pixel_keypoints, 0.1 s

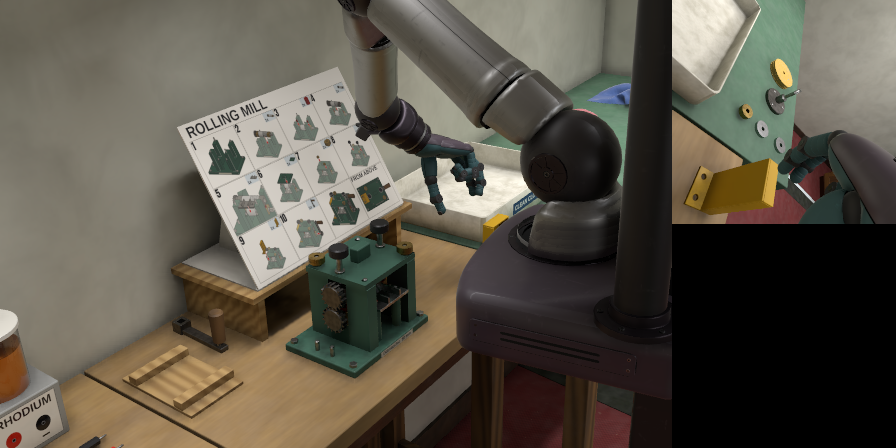R 220 -47 1547, 34 92 17, 77 -38 50, 72, tips 15 3 125, 23 90 125, 7 90 125, -9 40 66, -21 39 60. Camera 798, -6 -91 -42

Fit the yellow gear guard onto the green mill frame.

R597384538618478509650449519t500500500i500499500m500499500l500500500
